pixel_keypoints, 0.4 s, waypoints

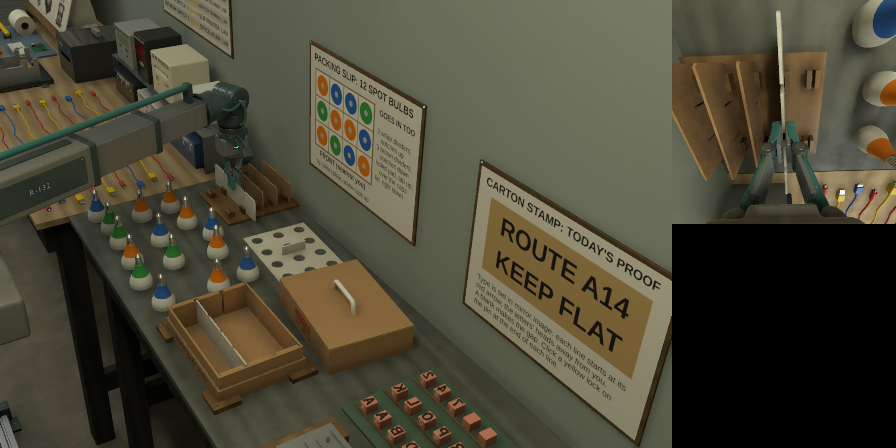R -258 -106 2055, -2 86 52, -85 26 -46, 2. Base. Camera 1868, 2 -85 -52

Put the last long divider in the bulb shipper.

R395333475399400475394402477 B500500500
